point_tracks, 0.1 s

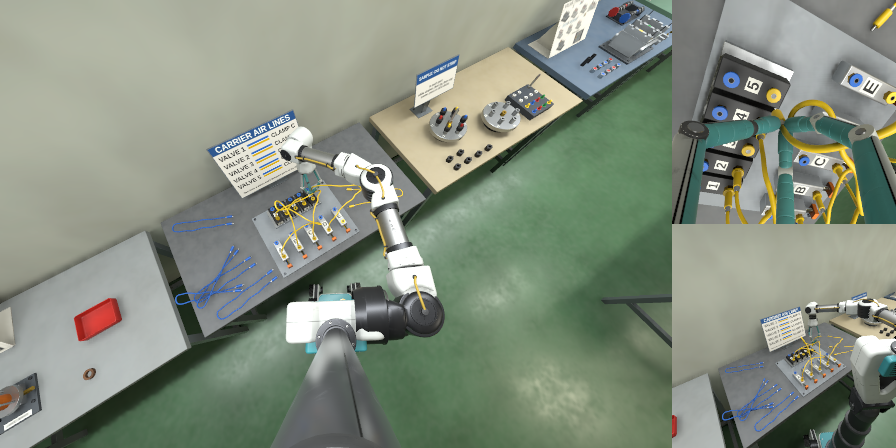R -122 -163 1123, 5 56 83, 45 73 -52, 2, tips 0 -11 199, 6 4 199, -3 4 199. Base. Head -2 69. Camera 1141, 0 -36 -93
0: (306.4, 171.7, 1.024)
1: (309.3, 188.4, 1.129)
2: (311.1, 191.3, 1.117)
3: (0.000, -0.011, 0.199)
4: (0.006, 0.004, 0.199)
5: (-0.003, 0.004, 0.199)
base: (0.000, 0.000, 0.000)
head: (-0.037, 1.200)

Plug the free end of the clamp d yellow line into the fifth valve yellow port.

0: (307.0, 172.4, 1.025)
1: (309.7, 188.9, 1.130)
2: (311.7, 192.2, 1.117)
3: (0.000, 0.002, 0.195)
4: (-0.010, -0.006, 0.192)
5: (0.011, -0.006, 0.192)
